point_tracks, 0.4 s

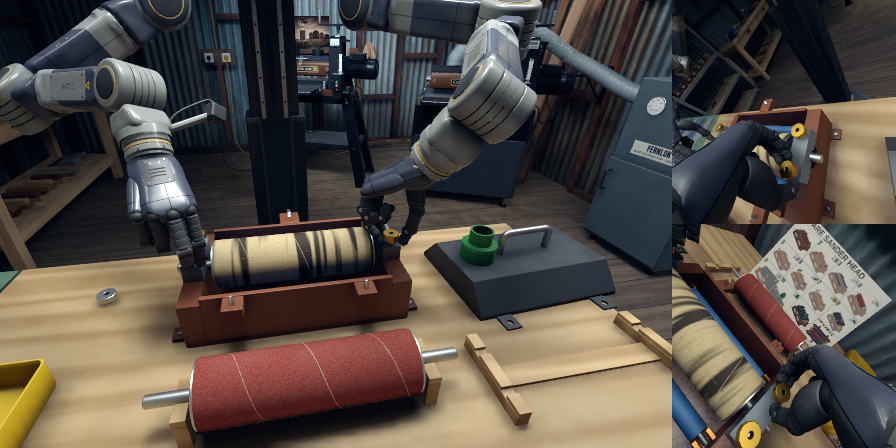R -209 40 503, 1 87 49, 50 42 -76, 27, tips 15 26 124, 23 68 125, 6 68 125, -10 40 66, -21 39 60. L 86 13 548, 0 89 46, 78 29 -55, 28, tips 14 -25 124, 23 -68 125, 6 -69 125, -10 -40 66, -21 -39 60. Base. Camera 397, 0 -88 -48
0: (168.6, 172.3, 0.444)
1: (185.9, 243.5, 0.521)
2: (191.9, 259.6, 0.485)
3: (0.015, 0.026, 0.124)
4: (0.023, 0.068, 0.125)
5: (0.006, 0.068, 0.125)
6: (-0.010, 0.040, 0.066)
7: (-0.021, 0.039, 0.060)
10: (396.7, 156.5, 0.492)
11: (403.7, 236.3, 0.534)
12: (377.0, 226.9, 0.561)
13: (0.014, -0.025, 0.124)
14: (0.023, -0.068, 0.125)
15: (0.006, -0.069, 0.125)
16: (-0.010, -0.040, 0.066)
17: (-0.021, -0.039, 0.060)
base: (0.000, 0.000, 0.000)

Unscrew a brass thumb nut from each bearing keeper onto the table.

0: (168.9, 172.8, 0.444)
1: (192.5, 243.0, 0.523)
2: (183.9, 261.6, 0.482)
10: (397.0, 157.7, 0.490)
11: (399.4, 239.5, 0.528)
12: (381.2, 225.9, 0.565)
13: (0.015, -0.026, 0.124)
15: (0.006, -0.068, 0.125)
16: (-0.010, -0.040, 0.065)
